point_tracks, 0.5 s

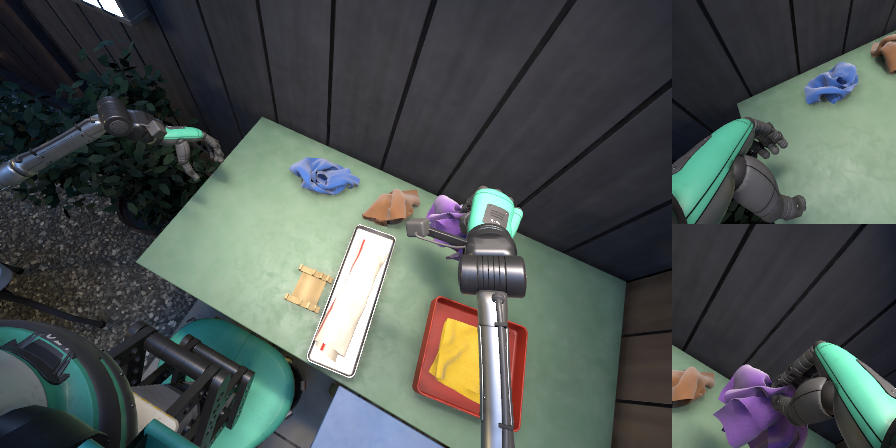R 245 -15 568, 12 12 99, 45 -89 5, 0, tips 16 37 124, 23 51 126, 5 52 127, -13 47 122, -28 49 109. L -335 -149 793, 20 68 71, -54 68 -49, 65, tips 15 -7 124, 21 -86 125, 4 -86 125, -13 -87 122, -27 -89 109. Base. Camera 1560, 5 -43 -90
0: (491.0, 203.7, 0.450)
1: (464.2, 219.9, 0.568)
2: (468.9, 210.4, 0.569)
3: (0.016, 0.037, 0.124)
4: (0.023, 0.051, 0.126)
5: (0.005, 0.052, 0.127)
6: (-0.013, 0.047, 0.122)
7: (-0.028, 0.049, 0.109)
10: (180.5, 123.7, 0.708)
11: (193.8, 175.3, 0.772)
12: (218.3, 156.3, 0.814)
13: (0.015, -0.007, 0.124)
14: (0.021, -0.086, 0.125)
15: (0.004, -0.086, 0.125)
16: (-0.013, -0.087, 0.122)
17: (-0.027, -0.089, 0.109)
base: (0.000, 0.000, 0.000)

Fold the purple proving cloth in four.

0: (454.9, 181.1, 0.416)
1: (434.2, 199.1, 0.535)
2: (438.6, 188.6, 0.535)
3: (0.018, 0.063, 0.113)
4: (0.019, 0.034, 0.118)
5: (0.005, 0.041, 0.121)
7: (-0.028, 0.050, 0.109)
10: (176.4, 125.3, 0.695)
11: (197.7, 178.1, 0.749)
12: (221.7, 157.0, 0.789)
17: (-0.028, -0.090, 0.109)
